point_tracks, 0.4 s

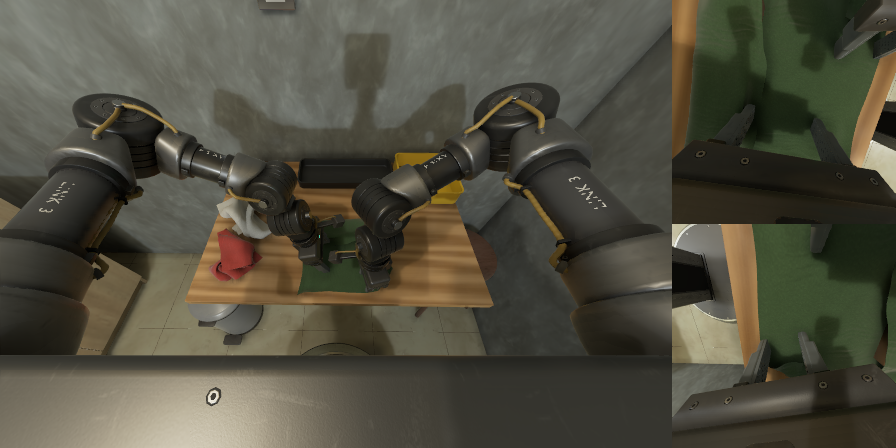R 82 149 614, 0 58 82, -24 -79 56, 40. L -30 86 650, 32 47 82, 2 86 -50, 79. Base. Head 0 55. Camera 601, 0 -57 -82
0: (371.6, 258.4, 0.516)
1: (369.2, 289.1, 0.597)
2: (362.2, 268.3, 0.630)
10: (306.7, 235.2, 0.552)
11: (324.3, 270.1, 0.625)
12: (324.5, 237.8, 0.675)
base: (0.000, 0.000, 0.000)
head: (0.001, 0.961)

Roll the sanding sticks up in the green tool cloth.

0: (371.7, 258.7, 0.517)
1: (369.2, 289.4, 0.599)
2: (362.2, 268.6, 0.632)
10: (305.7, 237.3, 0.540)
11: (322.4, 271.4, 0.617)
12: (322.8, 241.5, 0.662)
